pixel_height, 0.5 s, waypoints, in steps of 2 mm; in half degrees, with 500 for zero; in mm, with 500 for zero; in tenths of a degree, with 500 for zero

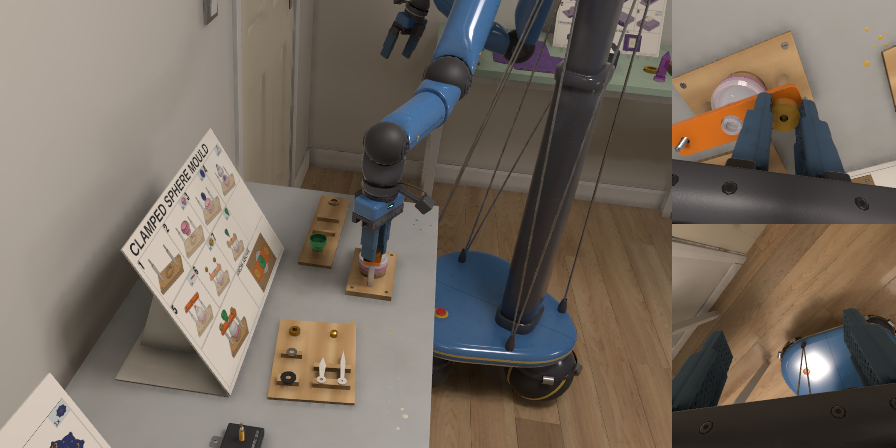R 222 650 1988, -30 95 5, 70 19 69, 94. L 116 724 1048, 0 100 0, -64 0 -77, 23. Base. Camera 1623, 3 54 84, 100 -6 0

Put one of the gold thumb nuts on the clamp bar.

R395052487 L373249449500623500515 B500500500
